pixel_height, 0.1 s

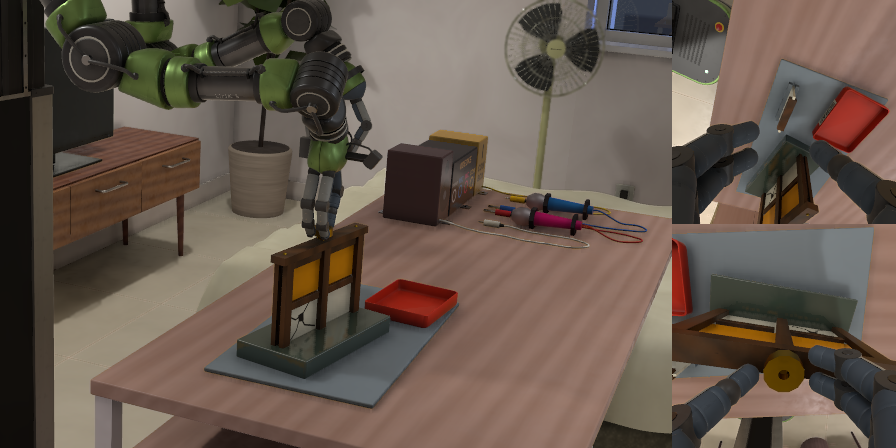R 12 491 1668, -1 100 -3, -31 -3 -95, 38, tips 0 -28 145, 12 27 146, -12 27 146. L 26 437 1983, -2 98 -21, 99 0 -11, 39, tips 0 29 146, 12 -27 147, -12 -27 147. Base. Camera 700, 2 28 96, 100 -6 0

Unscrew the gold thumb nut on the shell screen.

R322224208501552500496t500503500i500496500m500497500 L334146263500500500501t500501500i500500500m500500500 B500500500
